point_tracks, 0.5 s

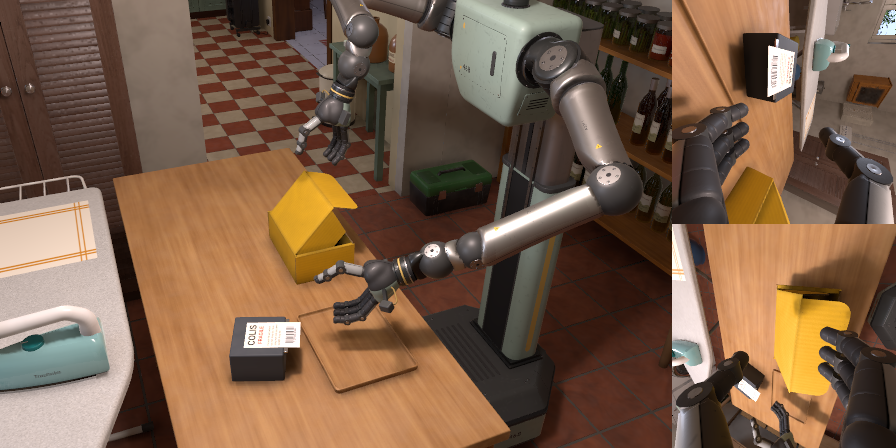R -48 -180 1604, -39 85 36, 77 9 63, 80, tips 0 -50 145, 23 48 147, 0 48 147, -23 48 147. L -9 151 1352, -92 33 21, -39 -77 -50, 80, tips 0 50 145, 23 -47 147, 0 -48 146, -23 -48 147. Base. Camera 998, 0 -84 -54
0: (334.4, 107.3, 1.561)
1: (299.6, 147.7, 1.572)
2: (331.3, 154.2, 1.635)
3: (0.000, -0.050, 0.145)
4: (0.023, 0.048, 0.147)
5: (0.000, 0.048, 0.147)
6: (-0.023, 0.048, 0.147)
10: (383.8, 276.6, 1.327)
11: (321.1, 277.4, 1.327)
12: (339.8, 311.0, 1.377)
13: (0.000, 0.050, 0.145)
14: (0.023, -0.047, 0.147)
15: (0.000, -0.048, 0.146)
16: (-0.023, -0.048, 0.147)
base: (0.000, 0.000, 0.000)

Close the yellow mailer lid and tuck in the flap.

0: (335.5, 113.8, 1.520)
1: (302.0, 156.6, 1.543)
2: (337.9, 162.1, 1.593)
3: (0.000, -0.049, 0.145)
10: (380.7, 303.3, 1.291)
11: (316.2, 303.8, 1.290)
12: (335.4, 337.5, 1.341)
13: (0.000, 0.050, 0.144)
14: (0.023, -0.048, 0.147)
16: (-0.023, -0.049, 0.147)
